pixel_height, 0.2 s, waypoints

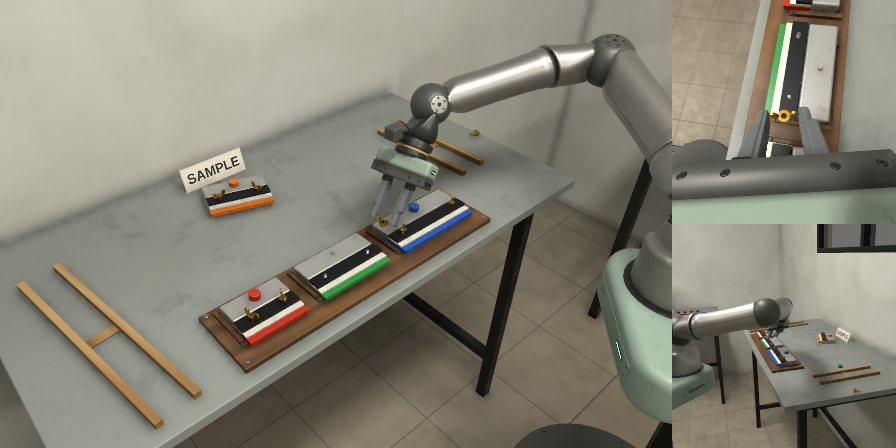R 92 667 893, -37 79 -49, -80 0 60, 31. Camera 768, 0 61 79, 100 0 0

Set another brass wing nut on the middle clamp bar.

R371228085491498507469
